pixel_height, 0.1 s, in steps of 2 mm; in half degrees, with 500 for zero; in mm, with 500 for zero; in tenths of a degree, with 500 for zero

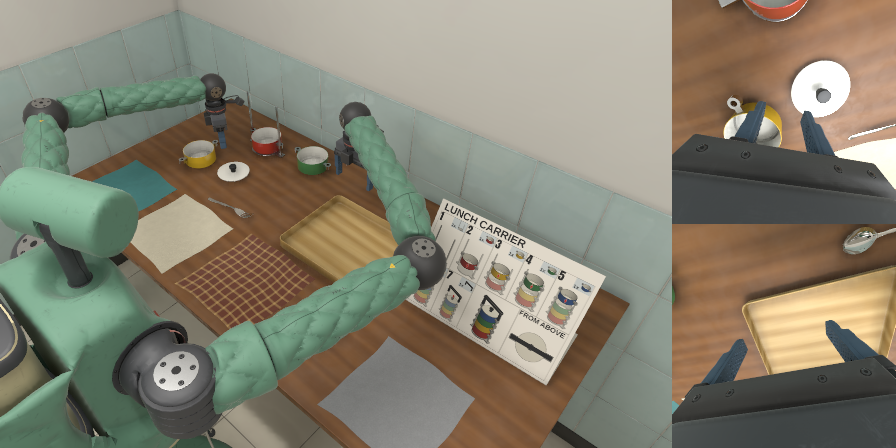R 49 982 1272, 0 100 0, 75 0 -67, 110. L -409 1053 1584, 1 100 0, 27 0 -96, 50. Base. Camera 1931, 0 68 74, 100 1 0

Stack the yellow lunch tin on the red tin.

R353177475500500500500 L219140439500486500500
